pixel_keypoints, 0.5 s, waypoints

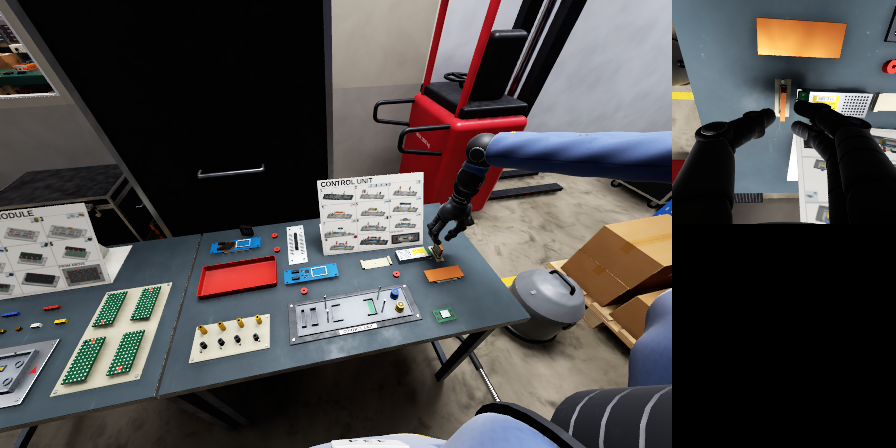R 408 50 941, -3 73 68, -99 9 -14, 22, tips 0 -23 177, 15 22 178, -15 21 178. Base. Head -12 43. Camera 783, 0 -73 -68

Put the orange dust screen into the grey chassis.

R612496536605529532598531533t500500500i500499499m500500500 B500500500 E499500
